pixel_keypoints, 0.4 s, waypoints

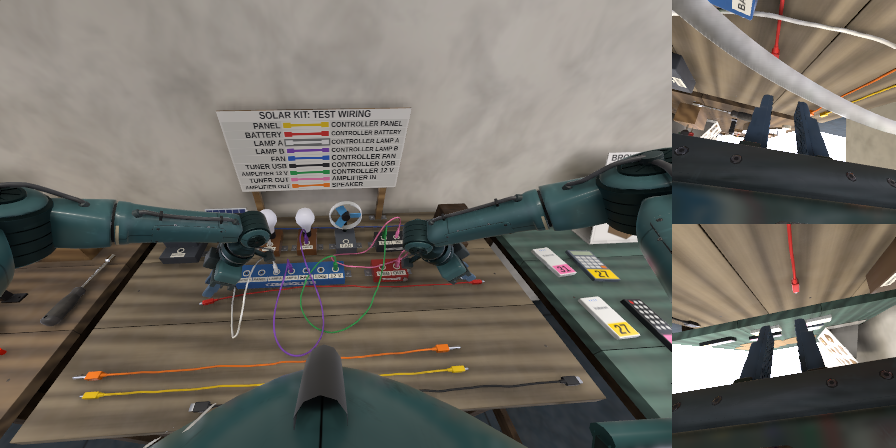R 333 121 573, 76 45 47, -8 -66 75, 25. L -304 150 541, -64 67 38, 24 64 -73, 25. Base. Camera 569, 0 -75 -67

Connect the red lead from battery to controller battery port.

R600547583628581580620560575 L413548585391601582392580577 B501500500
